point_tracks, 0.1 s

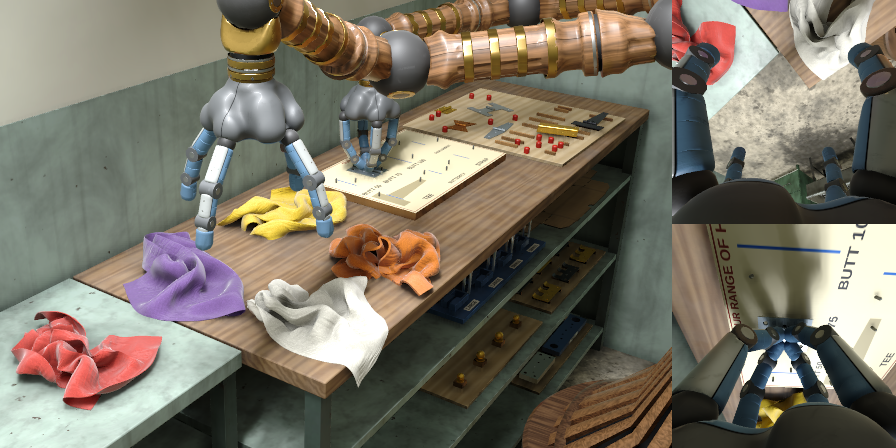R 70 -138 1951, -3 90 43, 23 43 -88, 5, tips 0 -12 178, 12 0 179, -1 13 178, -12 0 178. L -111 -23 1184, -2 90 43, 49 -36 79, 195, tips 0 110 179, 110 0 179, 0 -110 179, -110 0 179. Base. Camera 746, 2 -90 -43
0: (369.0, 109.3, 1.899)
1: (365.2, 158.9, 1.962)
2: (368.1, 163.1, 1.940)
3: (0.000, -0.012, 0.178)
4: (0.012, 0.000, 0.179)
5: (-0.001, 0.013, 0.178)
6: (-0.012, 0.000, 0.178)
10: (251.4, 121.1, 1.132)
11: (294.9, 180.0, 1.269)
12: (204.6, 235.7, 1.098)
13: (0.000, 0.110, 0.179)
14: (0.110, 0.000, 0.179)
15: (0.000, -0.110, 0.179)
16: (-0.110, 0.000, 0.179)
base: (0.000, 0.000, 0.000)

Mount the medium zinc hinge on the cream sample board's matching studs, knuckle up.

0: (369.0, 109.2, 1.899)
1: (364.7, 158.2, 1.965)
2: (368.6, 163.6, 1.936)
3: (0.000, -0.017, 0.179)
4: (0.017, 0.000, 0.179)
5: (0.000, 0.017, 0.179)
6: (-0.016, 0.000, 0.179)
10: (251.5, 120.9, 1.133)
11: (295.0, 180.0, 1.269)
12: (204.6, 235.5, 1.098)
